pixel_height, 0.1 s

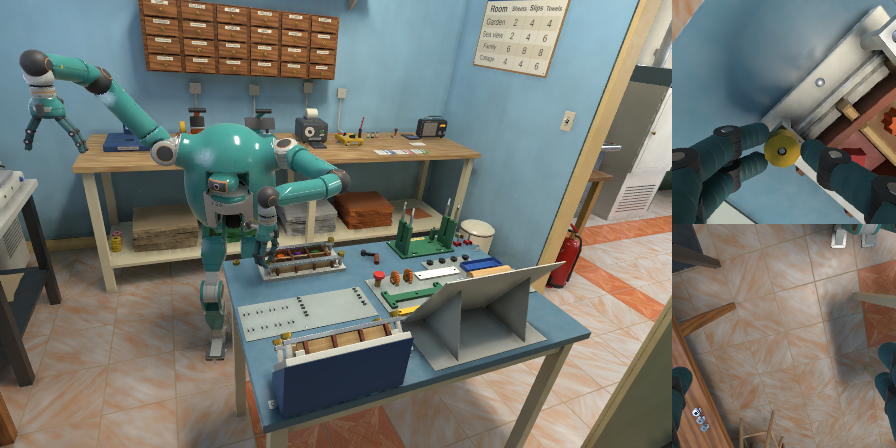R -817 397 1155, 0 100 0, 99 0 17, 126, tips 0 -75 146, 12 74 147, -12 74 147. L -171 729 1125, 0 100 -1, 45 1 89, 22, tips 0 20 146, 12 -18 147, -12 -19 146. Base. Camera 805, 4 45 89, 100 -9 0

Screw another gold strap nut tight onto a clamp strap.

R055146408 L266259076500446500507t500502500i500496500m500496500 B500500500
